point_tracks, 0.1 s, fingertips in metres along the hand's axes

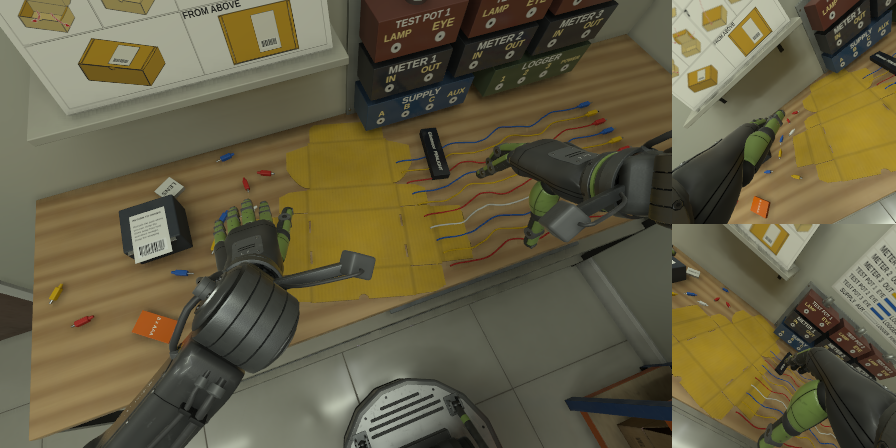R 241 -29 478, 1 43 90, -33 -85 41, 96, tips 15 -12 123, 21 106 124, 4 106 125, -13 107 122, -28 104 102. L -87 64 488, 2 43 90, 33 85 -41, 28, tips 56 -104 74, 26 -140 101, 4 -154 102, -18 -145 97, -40 -124 84. Base. Camera 1539, -1 -43 -90
0: (555.4, 149.0, 0.370)
1: (530.1, 238.4, 0.455)
2: (485.4, 170.0, 0.502)
3 thumb: (0.015, -0.012, 0.123)
4 index: (0.021, 0.106, 0.124)
5 middle: (0.004, 0.106, 0.125)
6 ring: (-0.013, 0.107, 0.122)
7 little: (-0.028, 0.104, 0.102)
10: (255.3, 233.7, 0.380)
11: (278.7, 283.0, 0.478)
12: (270.0, 252.7, 0.498)
13 thumb: (0.056, -0.104, 0.074)
14 index: (0.026, -0.140, 0.101)
15 middle: (0.004, -0.154, 0.102)
16 ring: (-0.018, -0.145, 0.097)
17 little: (-0.040, -0.124, 0.084)
base: (0.000, 0.000, 0.000)

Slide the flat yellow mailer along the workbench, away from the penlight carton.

0: (525.0, 154.5, 0.428)
1: (508.4, 235.8, 0.508)
2: (472.1, 174.9, 0.560)
10: (255.3, 225.9, 0.432)
11: (275.5, 275.4, 0.527)
12: (269.9, 248.3, 0.549)
13 thumb: (0.055, -0.104, 0.075)
14 index: (0.026, -0.143, 0.097)
16 ring: (-0.018, -0.144, 0.098)
17 little: (-0.040, -0.125, 0.084)
